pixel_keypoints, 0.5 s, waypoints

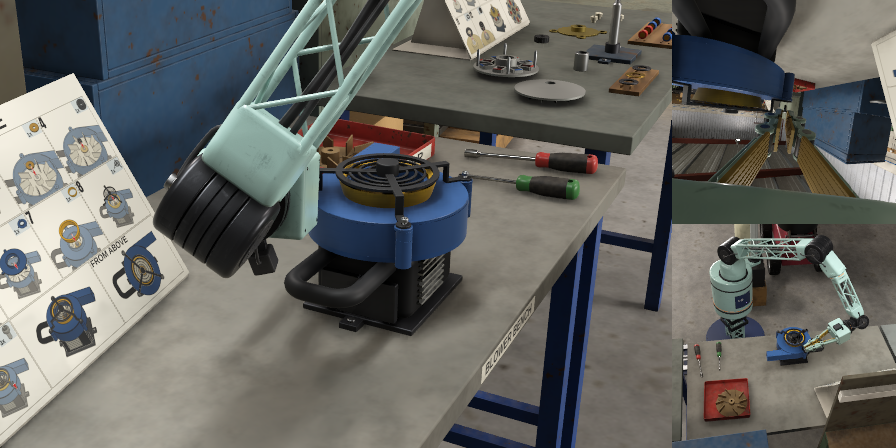R -47 -72 1213, 17 -19 97, -98 -8 16, 8. Base. Camera 603, 0 -92 -40

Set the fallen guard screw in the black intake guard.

R437439502469417502452415501 B500500500
